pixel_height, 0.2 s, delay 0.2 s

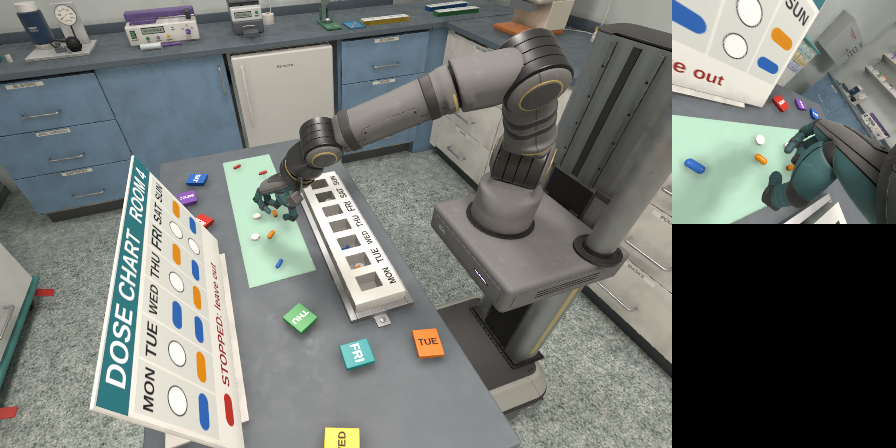R -129 475 551, 0 100 1, -88 0 47, 18, tips 14 18 91, 14 61 92, 5 37 62. Base. Camera 536, -2 67 74, 100 2 0

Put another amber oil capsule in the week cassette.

R267220042500498501501t500500500i500500500m500500500
